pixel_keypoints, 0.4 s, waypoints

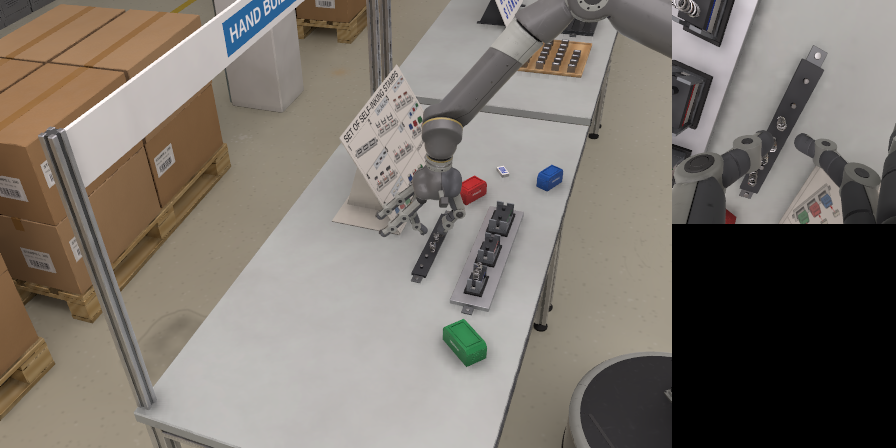R 234 6 1759, 1 79 61, -100 0 1, 22, tips 0 -24 176, 30 119 162, 0 22 179, -30 125 157. Base. Camera 2028, -7 -79 -60

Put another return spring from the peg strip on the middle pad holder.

R599453508602513508587513508t500499500i500502498m500500500r500499500 B500500500
